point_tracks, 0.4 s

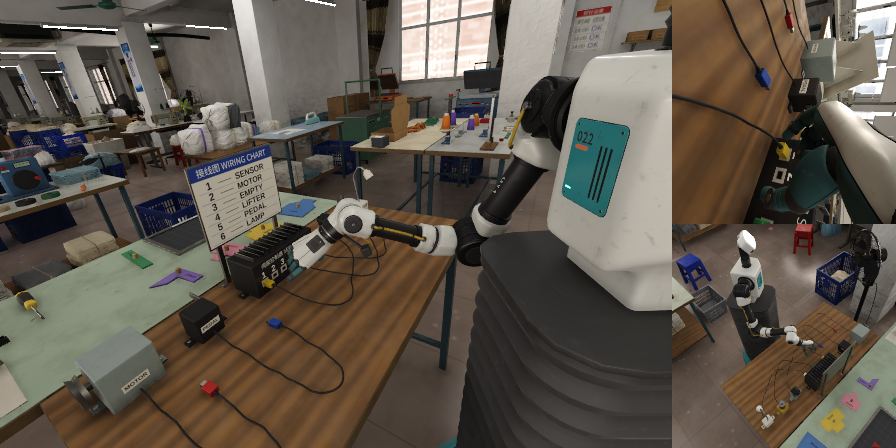R -101 134 859, -41 56 72, -64 39 -66, 42, tips 15 8 124, 16 85 125, 6 44 74, -10 40 66, -21 39 60. Base. Camera 563, -9 -90 -43
0: (314.3, 249.2, 0.773)
1: (306.7, 265.3, 0.880)
2: (291.0, 276.1, 0.839)
3: (0.015, 0.008, 0.124)
4: (0.016, 0.085, 0.125)
5: (0.006, 0.044, 0.074)
6: (-0.010, 0.040, 0.066)
7: (-0.021, 0.039, 0.060)
base: (0.000, 0.000, 0.000)

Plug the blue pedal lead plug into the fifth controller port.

0: (314.3, 249.3, 0.774)
1: (306.7, 265.3, 0.880)
2: (291.1, 276.1, 0.840)
5: (0.006, 0.043, 0.073)
base: (0.011, 0.076, 0.105)
